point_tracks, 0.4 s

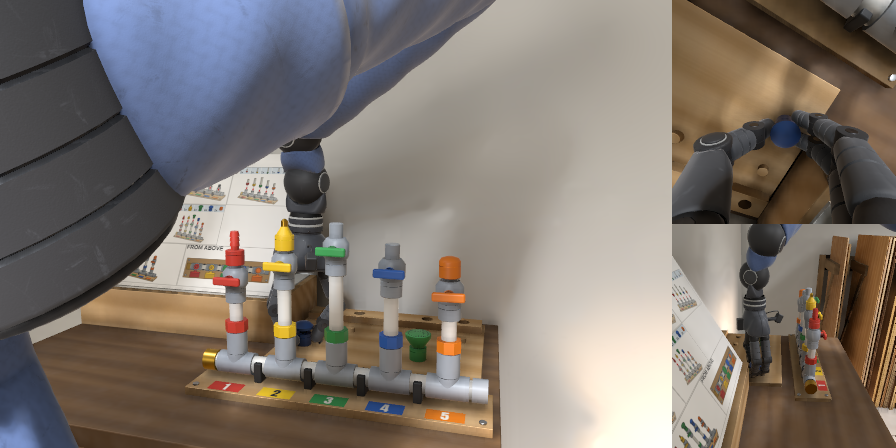R -56 189 917, -2 99 13, -99 -1 -13, 20, tips 0 -23 177, 15 19 179, -15 20 178. Camera 1168, -1 -99 -14
0: (304.3, 263.5, 0.902)
1: (314.6, 330.0, 0.920)
2: (291.9, 330.4, 0.915)
3: (0.000, -0.023, 0.177)
4: (0.015, 0.019, 0.179)
5: (-0.015, 0.020, 0.178)

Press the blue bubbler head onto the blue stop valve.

0: (304.1, 264.2, 0.902)
1: (309.7, 330.7, 0.919)
2: (296.3, 331.0, 0.916)
3: (0.000, -0.015, 0.174)
4: (0.015, 0.012, 0.176)
5: (-0.015, 0.015, 0.177)
